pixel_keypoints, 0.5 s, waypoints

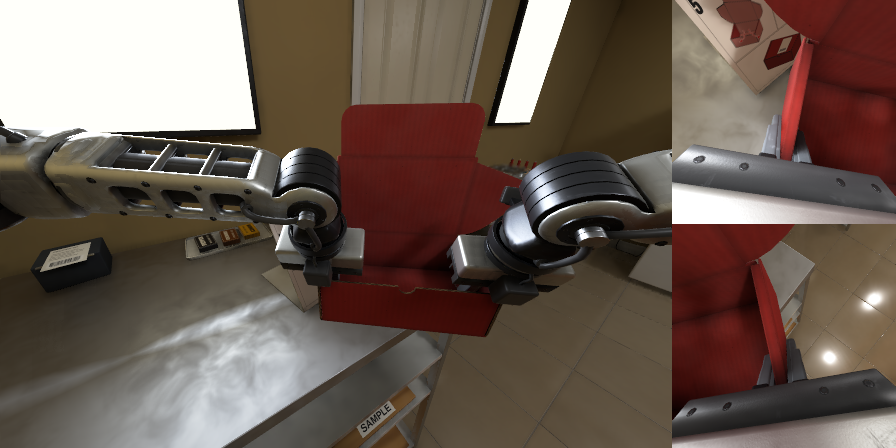R 211 107 351, 7 61 79, 99 6 -13, 9. L -12 94 381, 7 61 79, 99 6 -13, 9. Base. Camera 1256, 0 -90 -43

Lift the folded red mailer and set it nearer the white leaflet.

R668544507621600504635602507 L478526499494584501482583498 B500500501
